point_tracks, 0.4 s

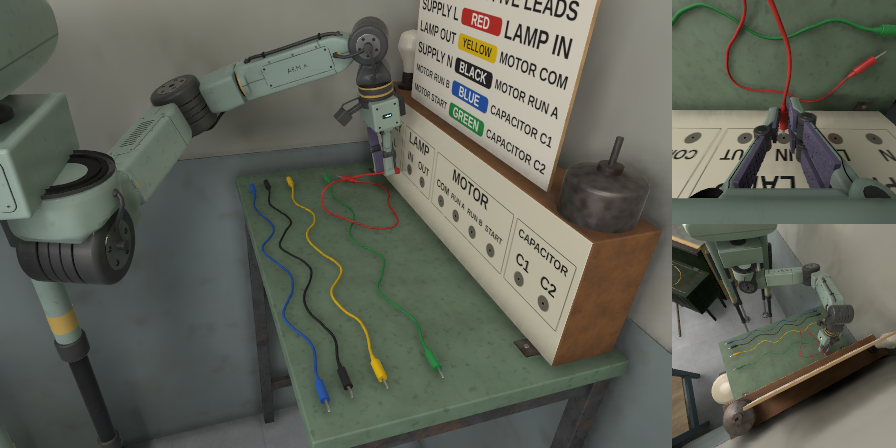R 102 -118 994, 18 81 56, -29 -50 82, 11. Base. Camera 504, 1 -85 -52
0: (377.8, 108.0, 0.927)
1: (388.7, 167.2, 0.981)
2: (383.0, 161.0, 1.006)
base: (0.000, 0.000, 0.000)

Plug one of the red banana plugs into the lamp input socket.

0: (383.3, 107.5, 0.929)
1: (392.8, 165.5, 0.988)
2: (389.0, 161.5, 1.004)
